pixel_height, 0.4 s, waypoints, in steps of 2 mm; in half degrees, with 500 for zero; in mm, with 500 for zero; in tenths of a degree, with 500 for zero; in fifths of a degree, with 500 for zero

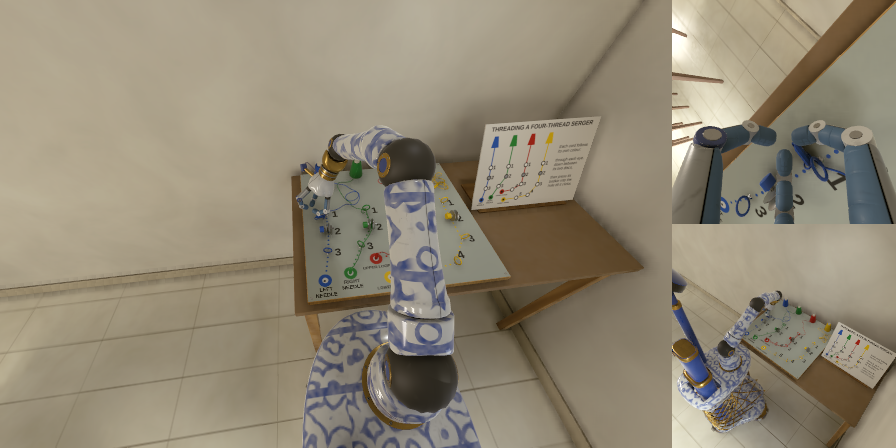R -91 636 574, -42 90 -15, 84 44 31, 20, tips 0 -18 132, 16 9 133, -15 9 133. Base. Head -6 51. Camera 1456, 0 78 62, 100 0 0

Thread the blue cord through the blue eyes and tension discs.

R316216395500508500501t500500500i500500500m500499500 B500500500 E501500
